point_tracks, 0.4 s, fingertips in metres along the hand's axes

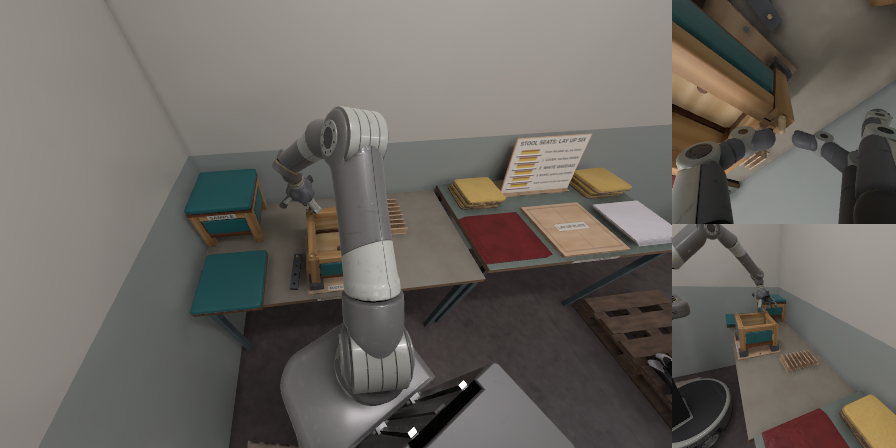R -118 -74 1013, 14 44 89, -73 -56 40, 19, tips 0 -23 158, 30 111 168, 0 20 160, -30 110 168. Base. Head -32 49. Camera 969, 0 -66 -75
0: (300.0, 190.4, 0.907)
1: (310.7, 208.5, 1.005)
2: (304.6, 203.6, 1.021)
3 thumb: (0.000, -0.023, 0.158)
4 index: (0.030, 0.111, 0.168)
5 middle: (0.000, 0.020, 0.160)
6 ring: (-0.030, 0.110, 0.168)
base: (0.000, 0.000, 0.000)
head: (-0.550, 0.855)

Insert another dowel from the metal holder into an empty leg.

0: (287.9, 193.1, 0.884)
1: (299.0, 213.0, 0.978)
2: (292.9, 207.7, 0.995)
3 thumb: (0.000, -0.023, 0.157)
4 index: (0.030, 0.125, 0.156)
5 middle: (0.000, 0.021, 0.160)
6 ring: (-0.030, 0.124, 0.157)
head: (-0.547, 0.855)
